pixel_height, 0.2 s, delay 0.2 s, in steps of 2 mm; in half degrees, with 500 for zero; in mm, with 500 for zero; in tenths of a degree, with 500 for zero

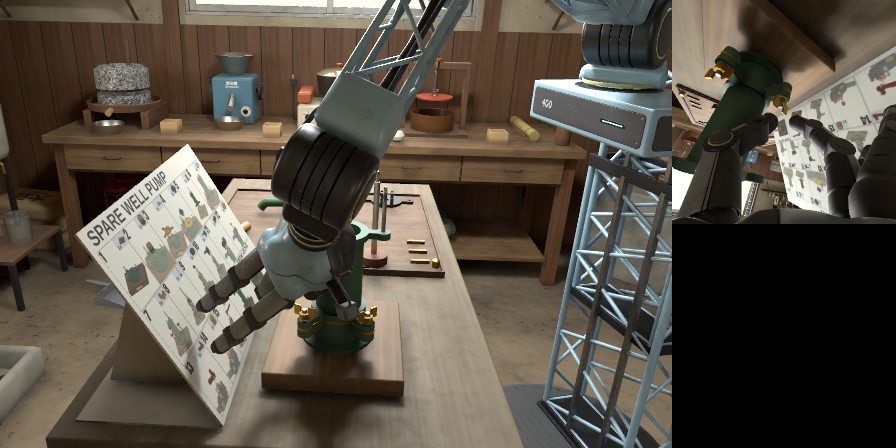R -43 380 679, -13 80 59, -88 18 -44, 14, tips 0 -20 176, 30 125 157, 0 17 178, -30 123 158. Base. Camera 1392, 1 37 93, 100 -2 0

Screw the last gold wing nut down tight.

R302298500497520505500t500500500i500499500m500500500r500503498 B500500500
